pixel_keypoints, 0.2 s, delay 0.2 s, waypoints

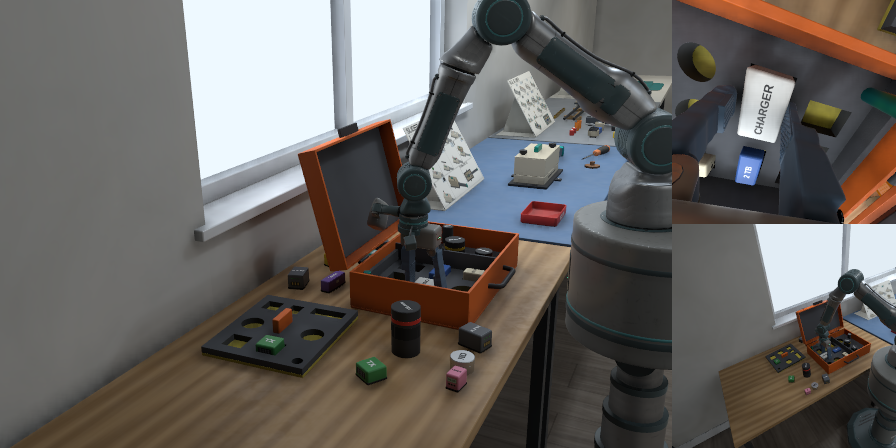R 176 140 1550, 3 94 33, -88 -13 46, 57. Base. Camera 685, -3 -95 -32

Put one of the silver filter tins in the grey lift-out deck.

R576492486590571488561562486 B500499500
